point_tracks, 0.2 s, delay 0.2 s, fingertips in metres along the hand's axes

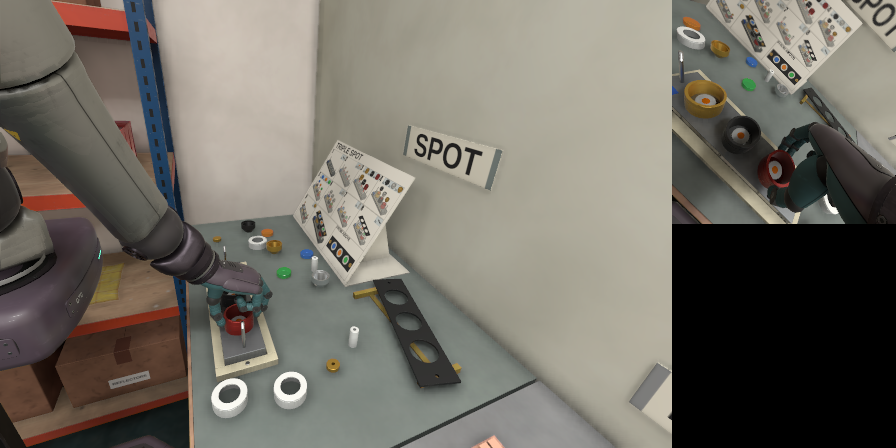R -181 167 581, -8 90 43, 81 -20 55, 48, tips 14 14 124, 24 77 125, 6 77 126, -10 40 66, -21 39 59. Base. Camera 472, 7 -90 -43
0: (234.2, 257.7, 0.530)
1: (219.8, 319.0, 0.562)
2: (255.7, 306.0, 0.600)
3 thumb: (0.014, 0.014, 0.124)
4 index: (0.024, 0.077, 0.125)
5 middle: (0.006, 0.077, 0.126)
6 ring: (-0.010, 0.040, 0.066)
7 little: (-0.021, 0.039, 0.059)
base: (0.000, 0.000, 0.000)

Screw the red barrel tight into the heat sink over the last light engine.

0: (234.0, 257.7, 0.530)
1: (224.4, 312.4, 0.579)
2: (251.8, 312.6, 0.583)
3 thumb: (0.017, 0.045, 0.117)
4 index: (0.022, 0.063, 0.122)
5 middle: (0.006, 0.064, 0.122)
6 ring: (-0.010, 0.040, 0.063)
7 little: (-0.021, 0.039, 0.057)
